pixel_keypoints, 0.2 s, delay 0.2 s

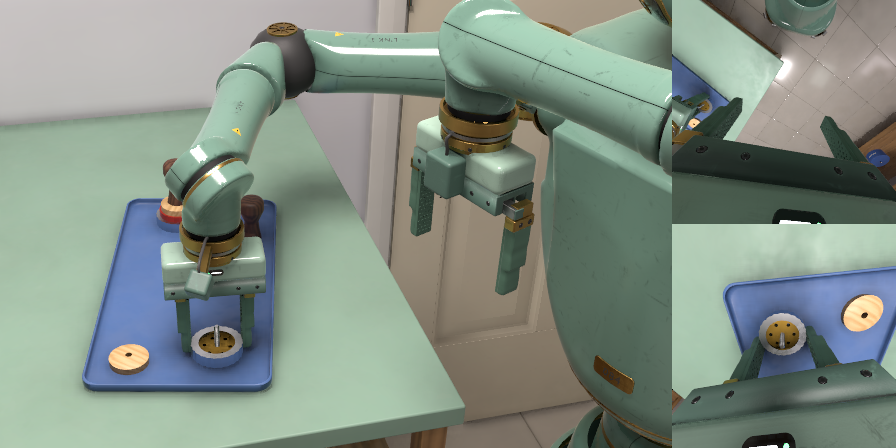R -138 130 1200, -3 85 53, -98 7 -16, 57. L 121 25 995, -3 85 53, 60 44 -67, 110. Base. Camera 775, 3 -85 -53

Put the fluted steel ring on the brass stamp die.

R377542502409667501351675503 L638371500
